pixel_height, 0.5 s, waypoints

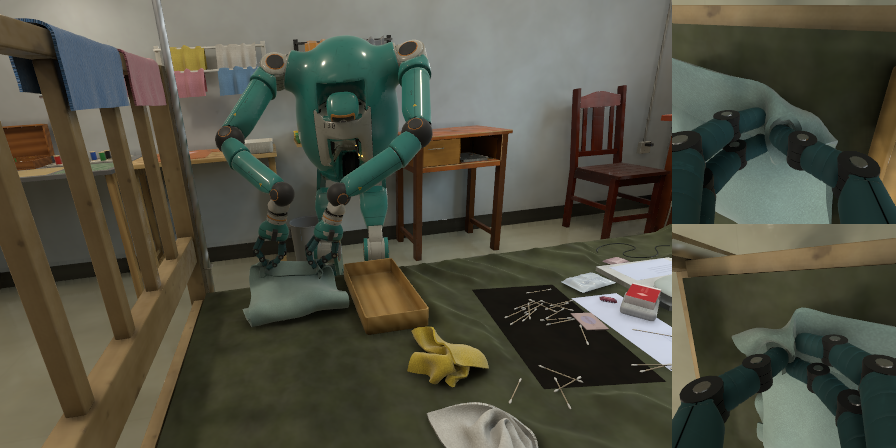R -249 482 1085, -32 94 7, 93 31 19, 0, tips 0 -5 143, 12 16 144, -12 8 148. L -83 497 1092, -32 95 7, 93 30 21, 0, tips 0 -2 140, 12 -21 146, -12 -18 147. Base. Camera 597, -2 32 95, 100 6 0

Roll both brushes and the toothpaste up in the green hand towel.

R267271069503500501499t500524485i500485494m500470484 L319270059503501501499t500483489i500522492m500524489
